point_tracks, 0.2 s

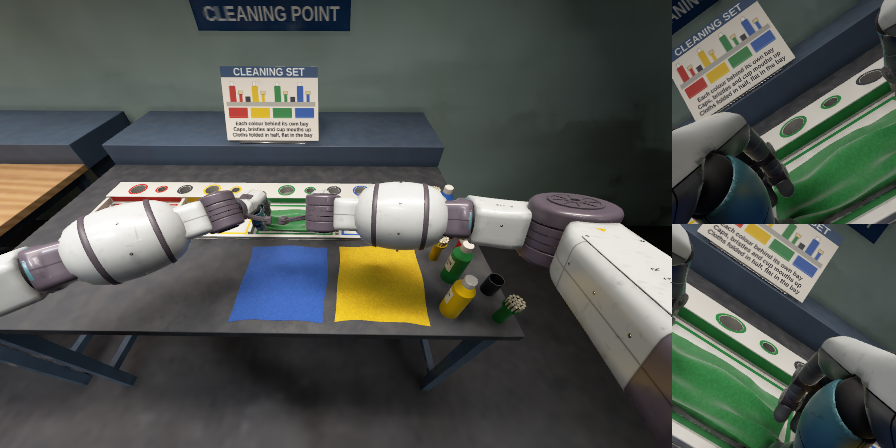R -50 -11 797, 0 52 86, 1 -86 52, 21, tips 21 37 153, 30 78 154, 6 78 154. L -240 -11 801, 1 52 86, 0 86 -52, 24, tips 21 -36 153, 30 -80 155, 6 -80 155. Base. Head 0 46. Camera 633, 0 -70 -72
0: (317.8, 197.8, 0.694)
1: (319.7, 225.0, 0.786)
2: (320.2, 214.6, 0.807)
3: (0.021, 0.037, 0.153)
4: (0.030, 0.078, 0.154)
5: (0.006, 0.078, 0.154)
10: (252.1, 197.7, 0.698)
11: (261.9, 225.2, 0.789)
12: (263.9, 214.1, 0.812)
13: (0.021, -0.036, 0.153)
14: (0.030, -0.080, 0.155)
15: (0.006, -0.080, 0.155)
base: (0.000, 0.000, 0.000)
head: (-0.001, 0.799)

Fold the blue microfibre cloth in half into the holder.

0: (318.5, 190.1, 0.676)
1: (320.2, 221.3, 0.761)
2: (320.8, 211.3, 0.785)
10: (248.8, 190.7, 0.678)
11: (258.5, 222.3, 0.761)
12: (261.0, 211.4, 0.787)
14: (0.030, -0.081, 0.155)
15: (0.006, -0.081, 0.154)
head: (0.001, 0.799)
